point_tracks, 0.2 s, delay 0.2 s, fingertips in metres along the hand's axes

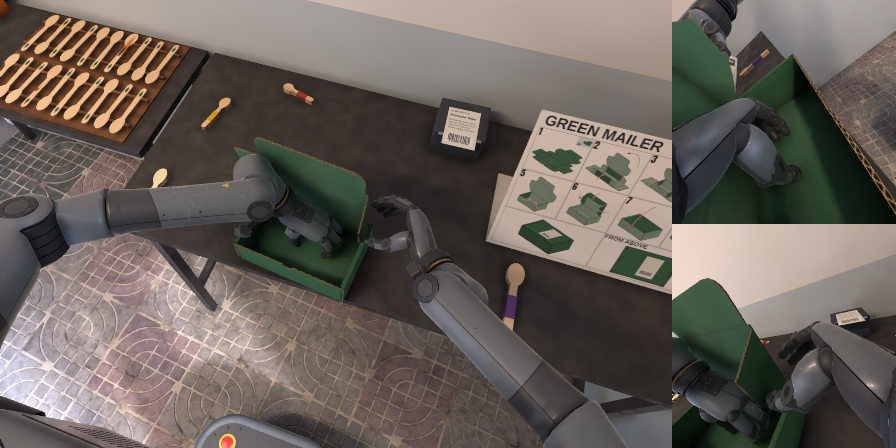R 75 -3 839, -77 -11 63, 36 -89 28, 52, tips 16 12 124, 27 80 124, 6 80 124, -16 80 121. L -52 48 949, 0 46 89, -96 -25 13, 48, tips 17 -14 124, 26 -79 125, 6 -79 124, -15 -79 121. Base. Camera 1659, 0 -47 -88
0: (431.7, 228.8, 0.764)
1: (368.1, 238.4, 0.828)
2: (380.6, 204.7, 0.849)
3 thumb: (0.016, 0.012, 0.124)
4 index: (0.027, 0.080, 0.124)
5 middle: (0.006, 0.080, 0.124)
6 ring: (-0.016, 0.080, 0.121)
10: (307.7, 219.2, 0.842)
11: (296.0, 241.2, 0.953)
12: (326.0, 249.3, 0.944)
13 thumb: (0.017, -0.014, 0.124)
14 index: (0.026, -0.079, 0.125)
15 middle: (0.006, -0.079, 0.124)
16 ring: (-0.015, -0.079, 0.121)
base: (0.000, 0.000, 0.000)

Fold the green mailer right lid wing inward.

0: (410.9, 211.4, 0.778)
1: (349.7, 223.0, 0.843)
2: (362.7, 189.3, 0.864)
3 thumb: (0.017, 0.009, 0.124)
10: (305.9, 221.4, 0.854)
11: (293.6, 243.1, 0.965)
12: (325.3, 251.6, 0.955)
13 thumb: (0.016, -0.011, 0.124)
15 middle: (0.006, -0.079, 0.125)
